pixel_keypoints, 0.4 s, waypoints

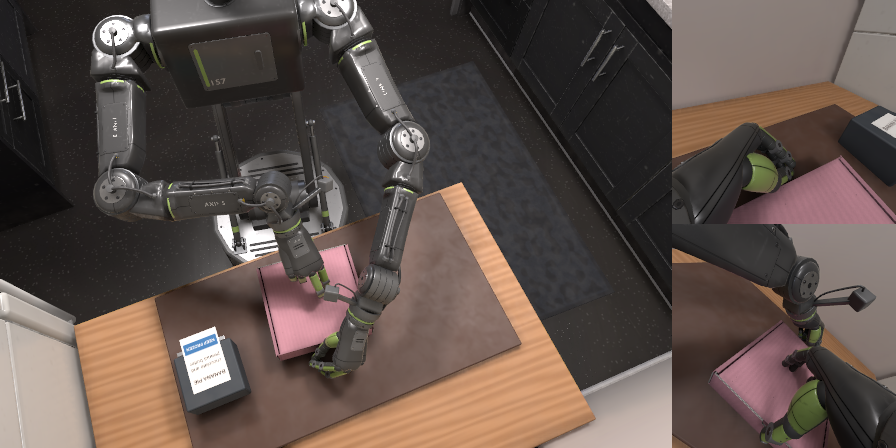R -53 98 1113, 3 41 91, 46 80 -38, 90, tips 15 -5 124, 24 100 125, 6 100 125, -10 41 63, -22 40 57. L -39 285 1072, -63 39 67, -14 -90 40, 0, tips 15 -42 124, 24 -51 126, 6 -50 125, -10 -41 61, -22 -40 55. Camera 1139, -2 -41 -91

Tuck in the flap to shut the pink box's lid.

R473541500463532501487601505t500500500i500500500m500500500r500500503l500500501 L518681500480695500481709500t500497499i500503499m500503499r500500500l500500501
